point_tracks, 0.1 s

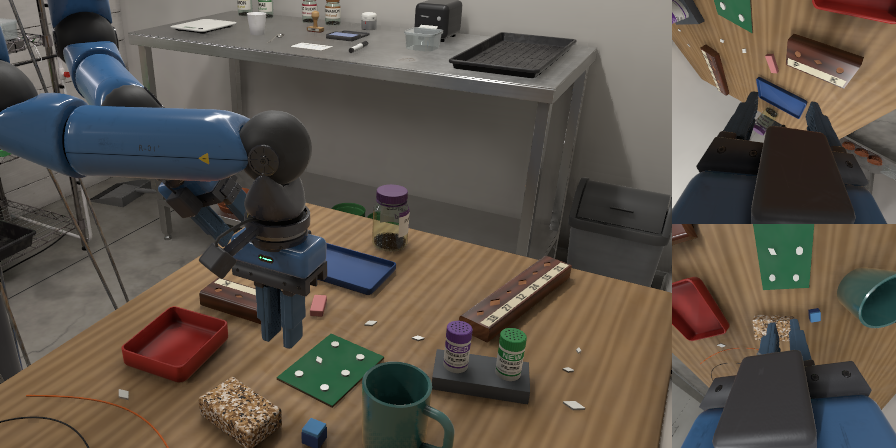R -63 123 762, 0 89 45, 88 21 -42, 18. L -137 10 947, 55 67 50, -75 14 64, 70. Base. Camera 561, 1 -90 -44
0: (277.3, 237.6, 0.708)
1: (267.2, 324.5, 0.770)
2: (295.3, 333.8, 0.754)
10: (184.7, 171.3, 0.887)
11: (220.3, 234.2, 0.976)
12: (261.4, 225.7, 0.918)
base: (0.000, 0.000, 0.000)

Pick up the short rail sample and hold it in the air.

0: (277.6, 237.0, 0.709)
1: (267.4, 324.0, 0.771)
2: (295.6, 333.2, 0.754)
10: (185.0, 170.9, 0.888)
11: (220.6, 233.8, 0.977)
12: (261.7, 225.3, 0.919)
base: (-0.005, -0.027, 0.024)
